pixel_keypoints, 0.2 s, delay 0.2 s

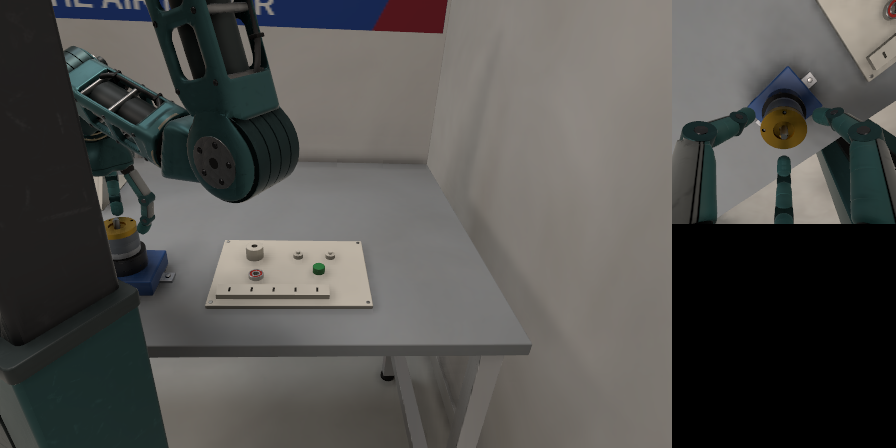R -354 -6 729, -4 87 49, 33 47 -82, 77, tips 0 -47 155, 40 23 155, -40 23 154. Base. Camera 485, 4 -87 -49

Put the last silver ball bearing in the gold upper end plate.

R264386500282460537275533457t500462498i533519497m467519497 B500500500
